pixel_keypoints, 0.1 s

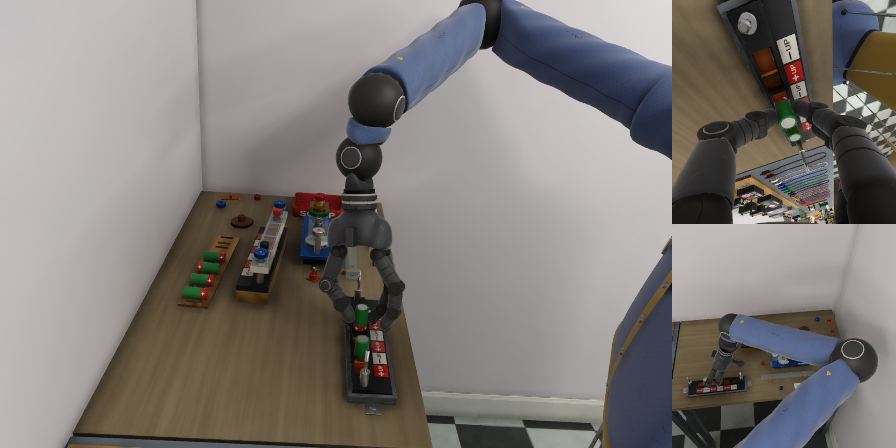R 40 152 928, 1 99 12, 93 4 -36, 30, tips 0 -19 175, 15 18 179, -15 50 178. Base. Camera 611, 8 -89 -45

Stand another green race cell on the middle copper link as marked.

R522532503513633500531636506t500505498i500490496m500500500 B500500500
